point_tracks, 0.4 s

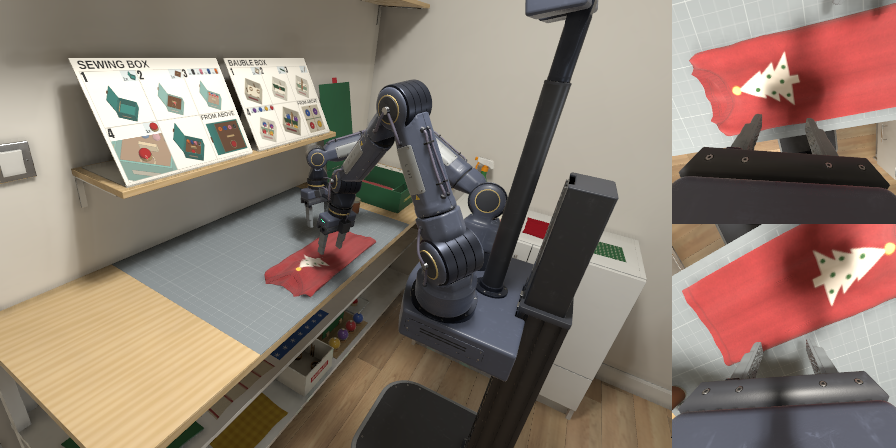R -59 -10 1331, 2 93 38, -77 25 -59, 62. L -17 70 1180, -20 84 50, 74 -20 64, 62. Base. Camera 684, 9 -89 -45
0: (316.6, 186.5, 1.286)
1: (327.2, 217.1, 1.355)
2: (308.2, 223.0, 1.307)
10: (337.5, 212.3, 1.120)
11: (339.2, 242.6, 1.207)
12: (319.1, 249.1, 1.154)
base: (0.000, 0.000, 0.000)

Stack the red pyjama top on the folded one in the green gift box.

0: (309.8, 196.5, 1.261)
1: (320.1, 226.4, 1.335)
2: (304.0, 234.4, 1.275)
10: (346.0, 215.5, 1.156)
11: (344.3, 243.1, 1.248)
12: (328.7, 251.9, 1.187)
